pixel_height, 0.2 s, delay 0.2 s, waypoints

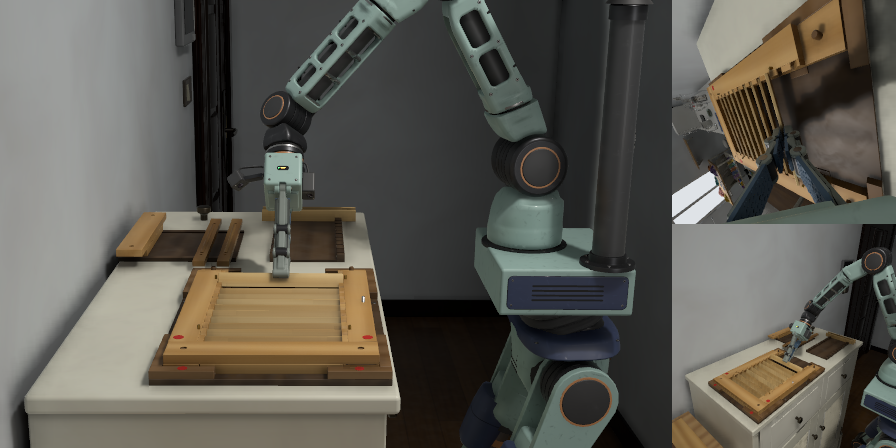R -81 437 1415, 1 76 -65, -2 65 76, 4. Base. Camera 480, 0 25 97, 100 -1 0

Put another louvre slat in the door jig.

R280275033500500499496 B500500500
